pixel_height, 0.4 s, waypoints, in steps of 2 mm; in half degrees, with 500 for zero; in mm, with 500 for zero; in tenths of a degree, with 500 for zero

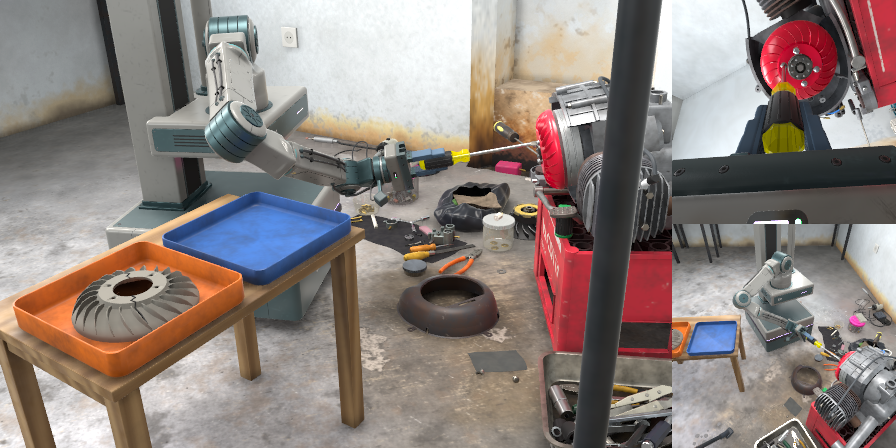R 206 555 1534, 98 -18 -12, 21 91 36, 31. Base. Camera 952, -2 42 91, 100 6 0

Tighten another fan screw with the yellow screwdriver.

R440158200535494495490 B500500500
